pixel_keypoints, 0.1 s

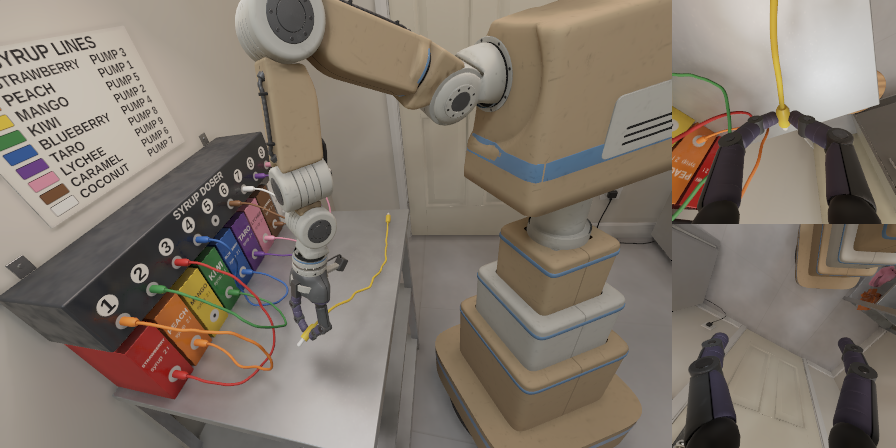R 750 -425 870, 22 79 57, -94 32 -8, 126, tips 0 -74 146, 0 74 147. L -53 206 602, -5 89 46, 70 36 -62, 9, tips 0 12 146, 0 -13 146. Base. Camera 609, -22 -79 -57

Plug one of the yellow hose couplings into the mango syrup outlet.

R776200500786263500741285500 L475569516474640537468629527t500484493i500523489 B500500500
